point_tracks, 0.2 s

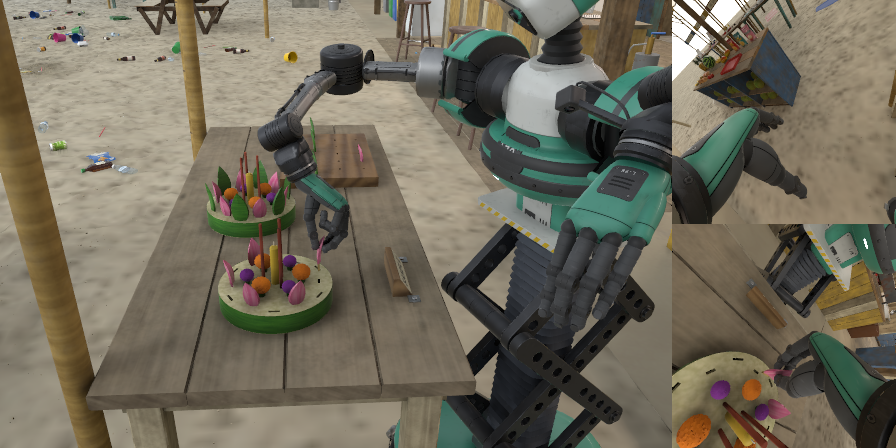R -28 37 1076, -16 97 20, 98 13 14, 2, tips 15 38 124, 24 55 125, 6 55 125, -10 42 59, -22 40 54. L 258 66 603, 1 89 45, 73 -31 61, 96, tips 15 12 123, 21 -106 124, 4 -106 125, -13 -107 122, -28 -104 102. Base. Camera 612, 0 -89 -45
0: (330.0, 180.1, 1.052)
1: (314.3, 241.8, 1.074)
2: (325.9, 243.3, 1.077)
3: (0.015, 0.038, 0.124)
4: (0.024, 0.055, 0.125)
5: (0.006, 0.055, 0.125)
6: (-0.010, 0.042, 0.059)
7: (-0.022, 0.040, 0.054)
10: (601.9, 180.4, 0.549)
11: (602.7, 265.9, 0.639)
12: (551.5, 307.7, 0.568)
13: (0.015, 0.012, 0.123)
14: (0.021, -0.106, 0.124)
15: (0.004, -0.106, 0.125)
16: (-0.013, -0.107, 0.122)
17: (-0.028, -0.104, 0.102)
base: (0.000, 0.000, 0.000)

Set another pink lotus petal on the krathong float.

0: (330.0, 186.0, 1.059)
1: (314.9, 247.4, 1.081)
2: (325.3, 248.7, 1.083)
3: (0.016, 0.042, 0.123)
4: (0.023, 0.053, 0.124)
5: (0.006, 0.052, 0.124)
7: (-0.021, 0.040, 0.054)
10: (602.3, 180.0, 0.549)
11: (603.0, 265.5, 0.639)
12: (551.8, 307.2, 0.568)
